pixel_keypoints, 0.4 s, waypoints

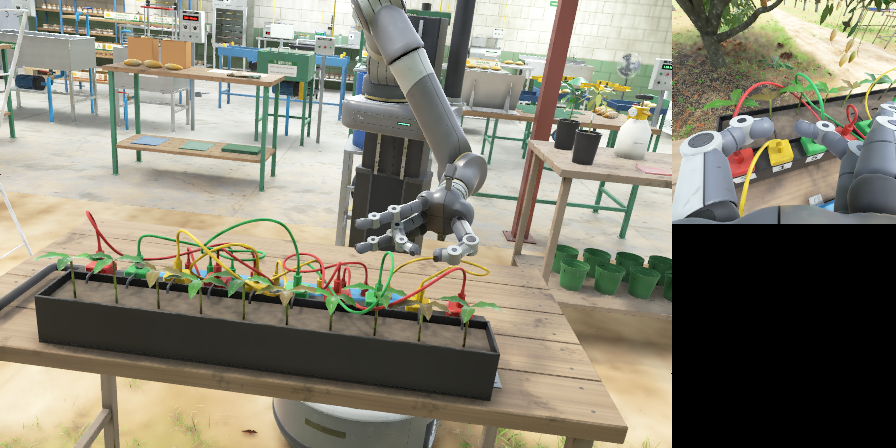R 156 54 1015, -39 59 -71, -92 -21 34, 25, tips 0 -25 158, 30 122 159, 0 23 160, -30 125 157. Base. Camera 572, 9 -94 -34

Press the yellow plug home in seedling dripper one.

R603498501599563500572553502t500500500i500504496m500500500r500499500 B500500500
